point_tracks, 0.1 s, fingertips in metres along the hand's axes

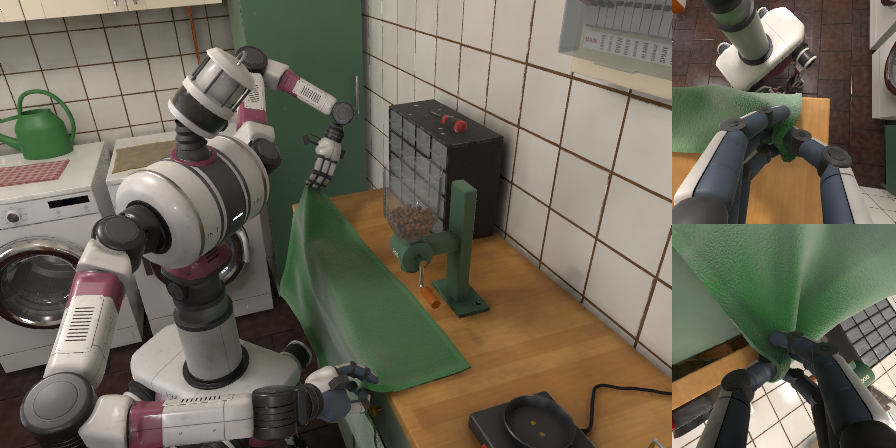R 55 313 973, 66 5 75, -50 -72 49, 0, tips 0 -5 145, 23 -6 143, 0 13 149, -23 -5 143. L -68 -133 1598, -39 91 17, -29 -30 91, 1, tips 0 5 143, 23 -3 144, 0 -14 148, -23 -3 144. Camera 1640, -6 -87 -49
0: (321.3, 396.3, 0.883)
1: (365.9, 388.1, 0.968)
2: (360.6, 379.2, 0.978)
3 thumb: (0.000, -0.005, 0.145)
4 index: (0.023, -0.006, 0.143)
5 middle: (0.000, 0.013, 0.149)
6 ring: (-0.023, -0.005, 0.143)
10: (328.3, 146.6, 1.577)
11: (313.0, 180.9, 1.607)
12: (314.6, 182.3, 1.588)
13 thumb: (0.000, 0.005, 0.143)
14 index: (0.023, -0.003, 0.144)
15 middle: (0.000, -0.014, 0.148)
16 ring: (-0.023, -0.003, 0.144)

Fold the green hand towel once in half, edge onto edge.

0: (318.8, 388.6, 0.881)
1: (365.0, 385.5, 0.962)
2: (360.5, 376.0, 0.972)
3 thumb: (0.000, 0.010, 0.138)
5 middle: (0.000, -0.002, 0.143)
6 ring: (-0.023, -0.005, 0.144)
10: (320.2, 148.1, 1.581)
11: (300.6, 180.4, 1.600)
12: (302.2, 181.6, 1.582)
13 thumb: (0.000, -0.003, 0.139)
14 index: (0.023, -0.002, 0.144)
15 middle: (0.000, -0.002, 0.143)
16 ring: (-0.023, -0.001, 0.144)
